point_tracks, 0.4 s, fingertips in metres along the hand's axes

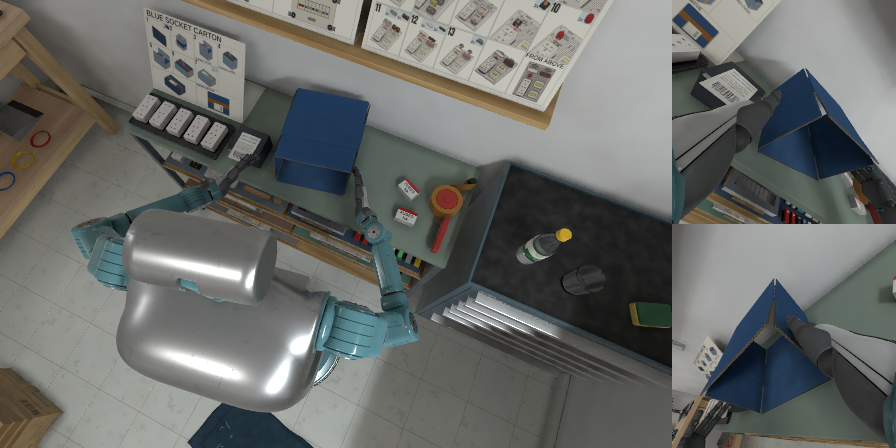R 2 -124 1204, -90 -39 22, 44 -69 57, 30, tips 55 104 75, 27 144 97, 5 153 102. L -258 -152 1222, 99 9 10, -2 82 -57, 30, tips 55 -104 74, 26 -143 96, 4 -153 102. Base. Camera 2072, -1 -34 -94
0: (368.9, 199.1, 1.177)
1: (332.1, 190.3, 1.189)
2: (338.8, 180.7, 1.218)
3 thumb: (0.055, 0.104, 0.075)
4 index: (0.027, 0.144, 0.097)
5 middle: (0.005, 0.153, 0.102)
10: (221.1, 173.8, 1.211)
11: (256.7, 183.2, 1.208)
12: (258.8, 172.1, 1.237)
13 thumb: (0.055, -0.104, 0.074)
14 index: (0.026, -0.143, 0.096)
15 middle: (0.004, -0.153, 0.102)
base: (0.000, 0.000, 0.000)

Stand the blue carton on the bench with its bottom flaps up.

0: (368.9, 199.1, 1.177)
1: (332.1, 190.3, 1.190)
2: (338.7, 180.8, 1.218)
4 index: (0.027, 0.143, 0.097)
10: (225.1, 167.1, 1.220)
11: (260.2, 174.5, 1.210)
12: (262.2, 164.1, 1.240)
14 index: (0.026, -0.143, 0.097)
